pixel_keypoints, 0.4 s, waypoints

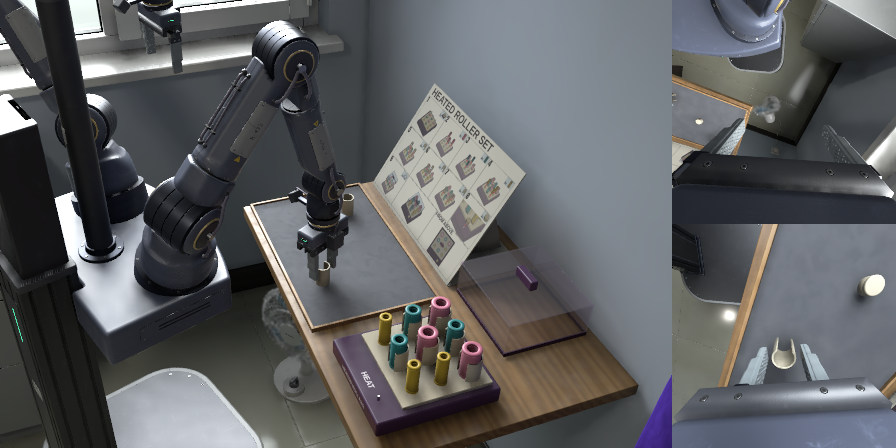R -29 94 1725, -2 80 60, 66 -44 61, 46. L -384 -372 1793, -2 80 60, -62 -48 62, 110. Base. Camera 1161, 2 -80 -60

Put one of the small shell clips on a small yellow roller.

R486506506479579510492565502 L322174500 B500500500
